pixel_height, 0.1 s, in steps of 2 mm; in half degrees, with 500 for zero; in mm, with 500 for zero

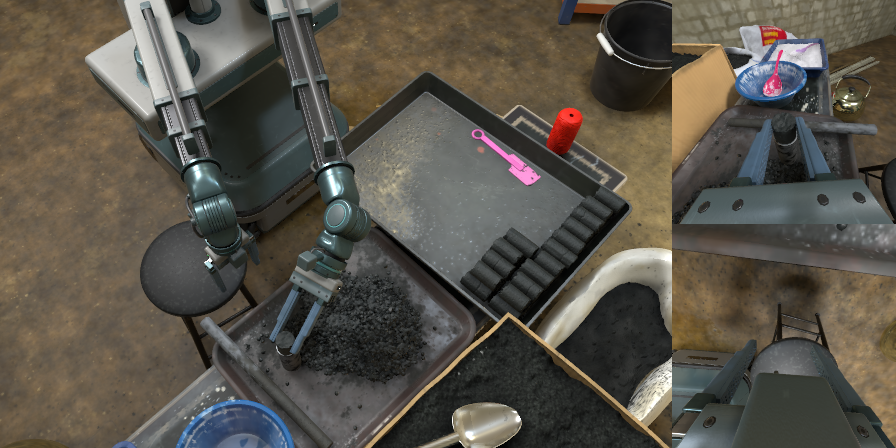R -251 1149 558, 0 100 0, -73 0 -68, 80. L -128 1023 362, -47 47 -75, -85 -1 53, 33. Camera 1590, -3 86 51, 100 4 0

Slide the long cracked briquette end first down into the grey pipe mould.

R239274216500500500500 L286341280500500500494
